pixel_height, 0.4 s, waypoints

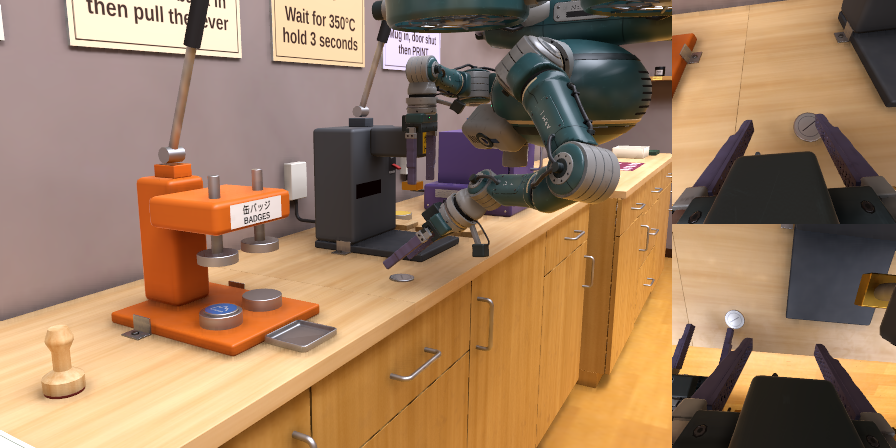R 185 162 1346, 0 100 0, 55 0 83, 80. L 125 303 1183, -63 64 43, 57 0 82, 80. Camera 359, 0 19 98, 100 2 0

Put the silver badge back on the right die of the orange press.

R420176197500500500500 L411254053500504500500
